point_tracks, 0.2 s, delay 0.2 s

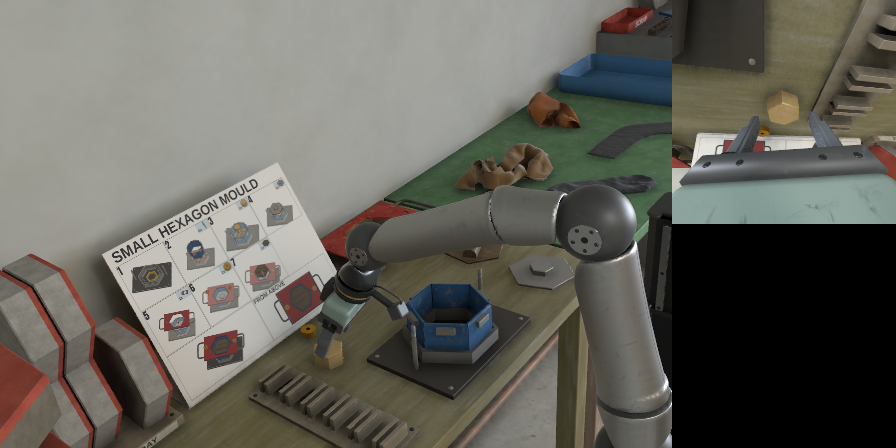R -5 200 1351, -26 74 62, -48 46 -75, 70. Base. Camera 1660, -11 -88 -46
0: (350.8, 289.9, 1.276)
1: (344.1, 322.1, 1.384)
2: (319.5, 351.1, 1.317)
base: (0.000, 0.000, 0.000)

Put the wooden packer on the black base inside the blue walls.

0: (346.3, 301.2, 1.295)
1: (340.0, 332.3, 1.403)
2: (315.3, 361.1, 1.336)
